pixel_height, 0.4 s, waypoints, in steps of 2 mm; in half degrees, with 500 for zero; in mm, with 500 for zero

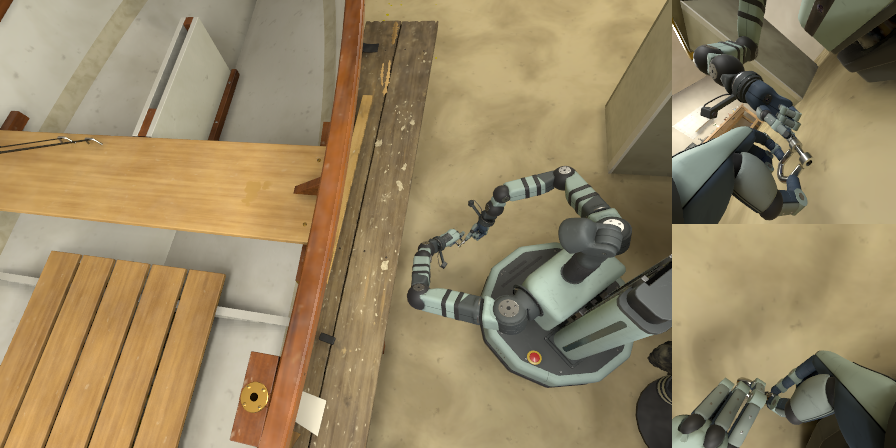R 222 1786 666, -75 44 -50, 41 89 17, 0, tips 11 30 104, 15 44 106, 6 38 53, -8 36 47. L 183 1804 673, 34 91 24, -75 42 -51, 14, tips 14 -21 91, 15 -56 91, 6 -37 53, -9 -36 46. Camera 1917, -18 90 40, 98 19 0

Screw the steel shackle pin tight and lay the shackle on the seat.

R467237067544474530507t501494500i499511499m500499502r500499502 L457238056500500500486t500490495i502511494m500500500r500500500
